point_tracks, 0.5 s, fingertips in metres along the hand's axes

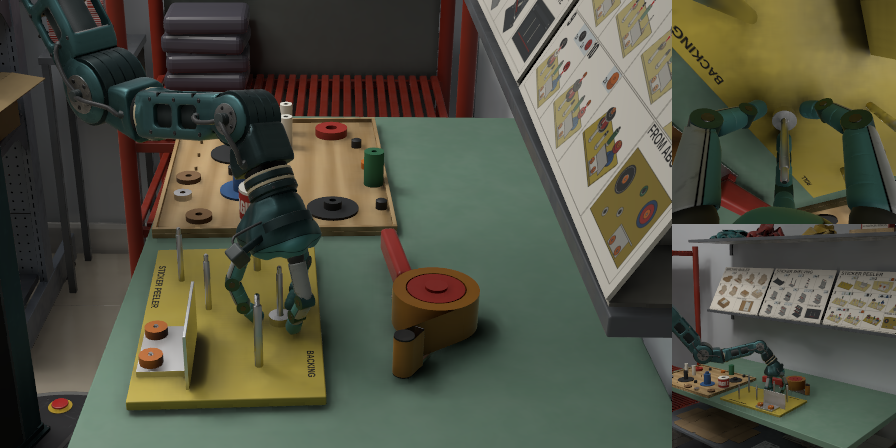R -69 108 1270, 0 90 44, -54 -37 75, 40, tips 0 -30 152, 24 14 152, -24 14 152. Base. Camera 688, 1 -90 -44
0: (277.2, 223.0, 1.217)
1: (291.8, 321.3, 1.247)
2: (267.4, 299.9, 1.293)
3 thumb: (0.000, -0.030, 0.152)
4 index: (0.024, 0.014, 0.152)
5 middle: (-0.024, 0.014, 0.152)
base: (0.000, 0.000, 0.000)

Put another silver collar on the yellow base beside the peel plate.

0: (276.4, 164.5, 1.185)
1: (291.3, 266.7, 1.216)
2: (266.4, 246.9, 1.261)
3 thumb: (0.000, -0.028, 0.153)
4 index: (0.025, 0.014, 0.153)
5 middle: (-0.024, 0.014, 0.153)
